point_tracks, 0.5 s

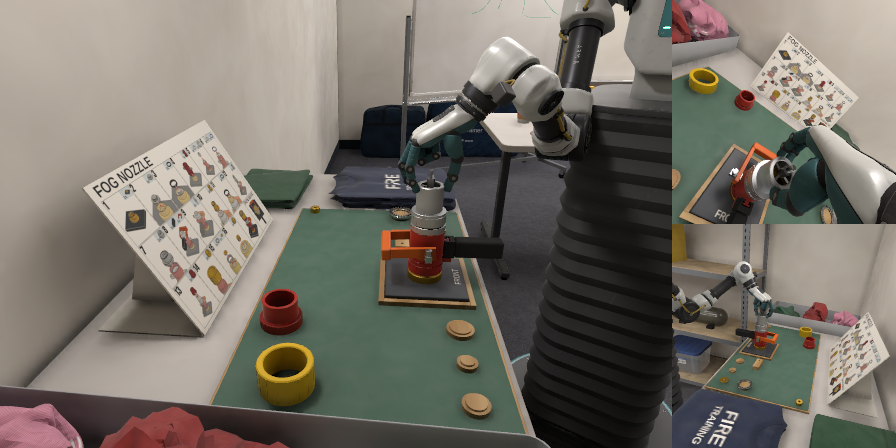R 167 -70 802, 2 91 42, -99 -5 15, 40, tips 12 19 124, 24 72 125, 6 75 125, -10 43 56, -22 42 51. Base. Camera 490, -2 -91 -42
0: (435.1, 114.7, 0.752)
1: (447.3, 183.9, 0.798)
2: (412.9, 182.8, 0.806)
3: (0.012, 0.019, 0.124)
4: (0.024, 0.072, 0.125)
5: (0.006, 0.075, 0.125)
6: (-0.010, 0.043, 0.056)
7: (-0.022, 0.042, 0.051)
base: (0.000, 0.000, 0.000)

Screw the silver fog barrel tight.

0: (435.1, 115.0, 0.751)
1: (442.7, 184.8, 0.794)
2: (418.7, 182.4, 0.809)
3: (0.027, 0.063, 0.106)
4: (0.020, 0.050, 0.118)
5: (0.006, 0.051, 0.115)
6: (-0.010, 0.043, 0.055)
